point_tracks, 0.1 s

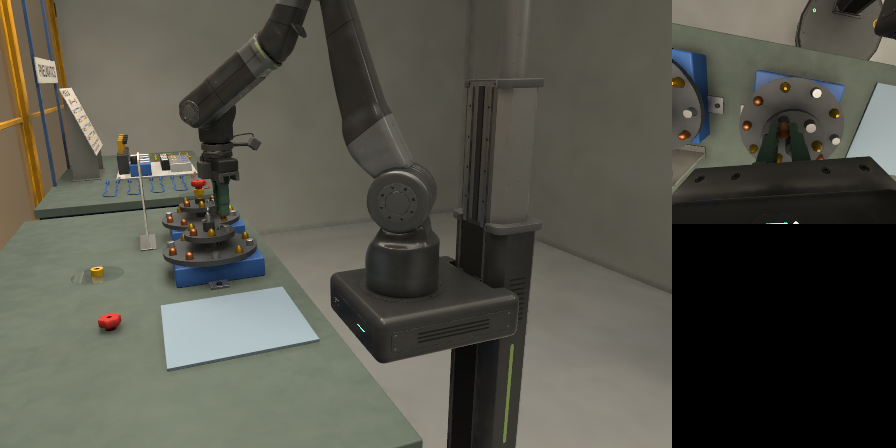R -259 -33 1170, 2 96 27, 57 21 -79, 15. Base. Camera 417, -2 -96 -27
0: (217.1, 156.2, 1.137)
1: (218.4, 207.3, 1.183)
2: (224.5, 210.2, 1.156)
base: (0.000, 0.000, 0.000)

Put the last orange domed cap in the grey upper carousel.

0: (217.9, 158.2, 1.139)
1: (219.7, 209.3, 1.183)
2: (224.7, 211.8, 1.161)
